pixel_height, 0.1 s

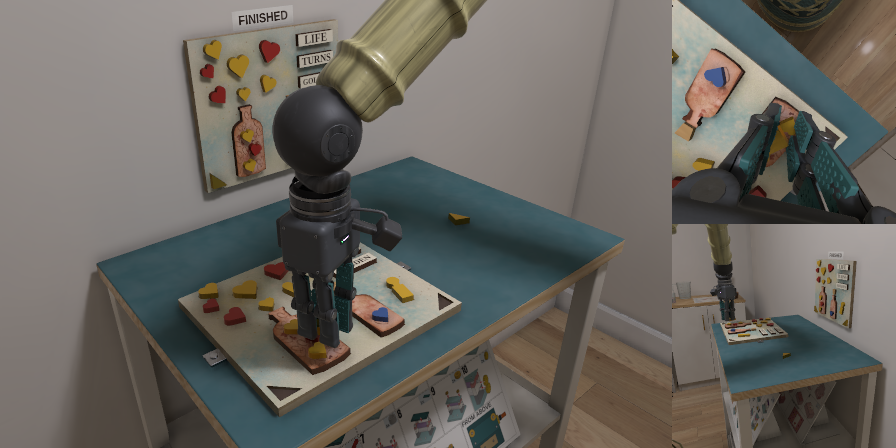R -20 408 521, 0 100 1, -50 1 -86, 19. Base. Camera 477, -1 47 88, 100 2 0

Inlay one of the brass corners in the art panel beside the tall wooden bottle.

R304345065500472500494 B500500500
